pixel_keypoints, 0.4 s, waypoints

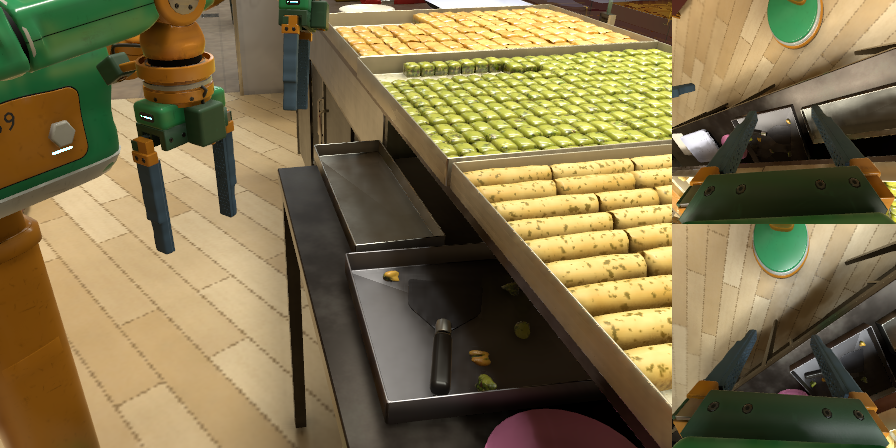R -146 -2 612, 0 87 50, 56 -42 72, 80. L -57 -174 824, -4 98 22, 11 -21 97, 80. Camera 514, 0 -87 -50

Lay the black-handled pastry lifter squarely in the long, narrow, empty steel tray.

R347333499 L503249425484383428506394424
